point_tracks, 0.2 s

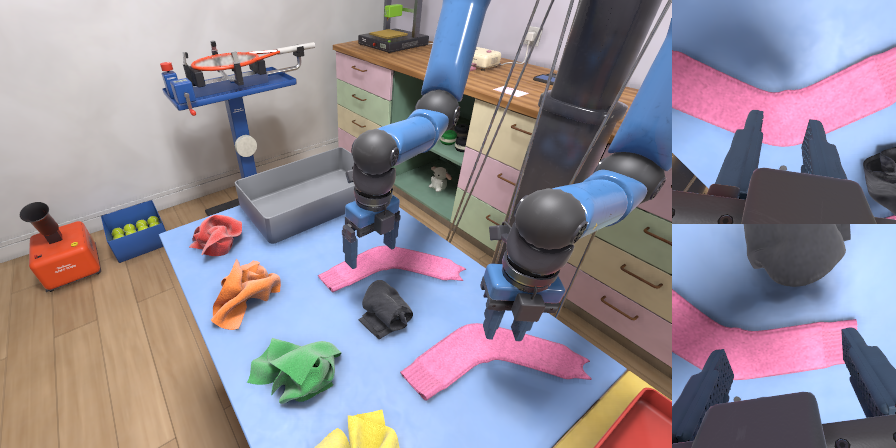R 71 55 753, 3 78 62, -83 36 -42, 89. L 271 169 592, 3 79 62, -100 -4 9, 34. Base. Camera 607, -3 -79 -62
0: (371.7, 201.6, 0.678)
1: (390.1, 239.5, 0.776)
2: (347.9, 260.4, 0.730)
10: (524.1, 275.9, 0.519)
11: (485.3, 326.7, 0.595)
12: (519.9, 328.9, 0.590)
base: (0.000, 0.000, 0.000)

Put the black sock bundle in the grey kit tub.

0: (377.9, 210.2, 0.661)
1: (396.0, 248.0, 0.758)
2: (353.2, 269.9, 0.712)
10: (553.8, 282.8, 0.513)
11: (510.9, 332.0, 0.591)
12: (547.1, 337.3, 0.582)
